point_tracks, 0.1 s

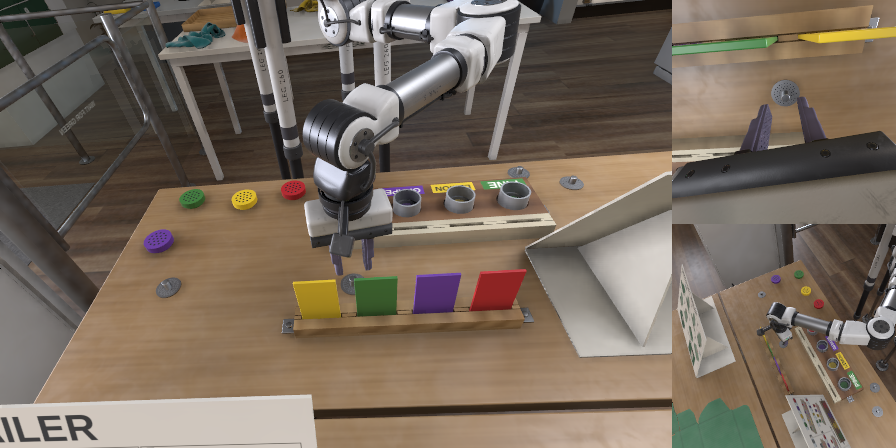R 26 61 556, 10 72 69, -98 17 -4, 34. Base. Camera 478, -9 -72 -68
0: (346.1, 203.8, 0.473)
1: (369.0, 259.2, 0.557)
2: (334.8, 265.4, 0.555)
base: (0.000, 0.000, 0.000)

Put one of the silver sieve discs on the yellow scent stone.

0: (345.9, 208.0, 0.476)
1: (368.6, 262.8, 0.560)
2: (334.5, 269.0, 0.557)
